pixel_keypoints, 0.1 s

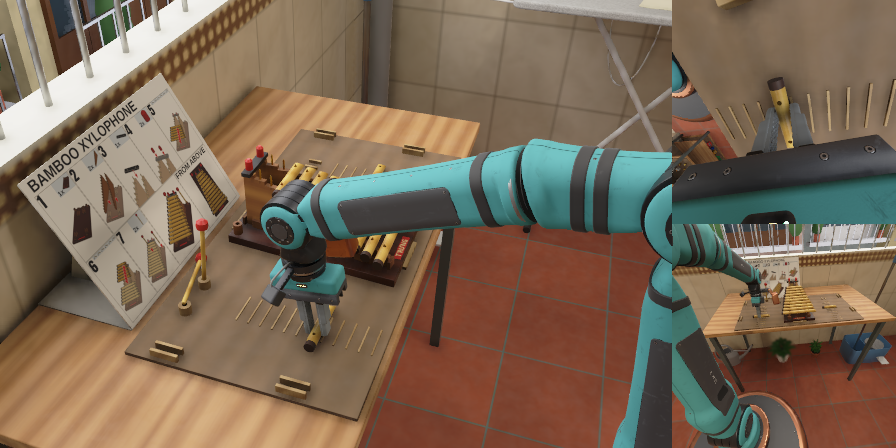R -31 169 1169, 13 82 56, -93 -9 35, 17. Camera 1646, 0 -80 -60

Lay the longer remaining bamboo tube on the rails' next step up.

R469562498486647500475645495
